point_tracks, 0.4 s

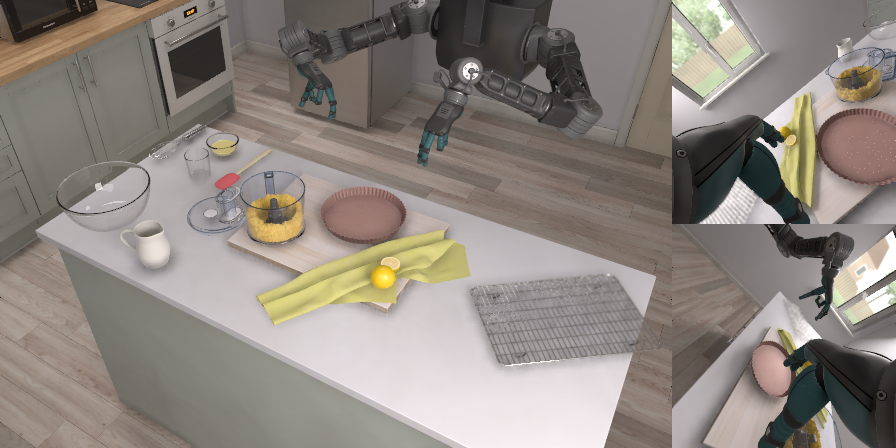R -58 -348 1865, -13 88 46, 79 37 -48, 96, tips 15 -12 123, 23 105 124, 6 106 125, -10 40 66. L 265 -197 1667, 2 78 63, 61 -51 61, 96, tips 15 12 123, 23 -105 124, 6 -106 125, -10 -40 66. Base. Camera 1180, -2 -77 -63
0: (320.7, 68.6, 1.810)
1: (301.2, 102.6, 1.893)
2: (331.1, 113.5, 1.838)
3: (0.015, -0.012, 0.123)
4: (0.023, 0.105, 0.124)
5: (0.006, 0.106, 0.125)
6: (-0.010, 0.040, 0.066)
10: (436.9, 110.5, 1.591)
11: (443.9, 140.9, 1.702)
12: (421.7, 159.6, 1.631)
13: (0.015, 0.012, 0.123)
14: (0.023, -0.105, 0.124)
15: (0.006, -0.106, 0.125)
16: (-0.010, -0.040, 0.066)
base: (0.000, 0.000, 0.000)

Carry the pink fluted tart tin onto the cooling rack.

0: (320.9, 83.0, 1.800)
1: (305.1, 117.9, 1.877)
2: (327.5, 126.3, 1.835)
3: (0.015, 0.008, 0.124)
4: (0.024, 0.085, 0.126)
5: (0.006, 0.086, 0.125)
6: (-0.010, 0.040, 0.067)
10: (428.8, 121.6, 1.603)
11: (436.7, 156.1, 1.696)
12: (414.3, 166.7, 1.654)
13: (0.015, -0.008, 0.124)
14: (0.024, -0.085, 0.126)
15: (0.006, -0.086, 0.125)
16: (-0.010, -0.040, 0.067)
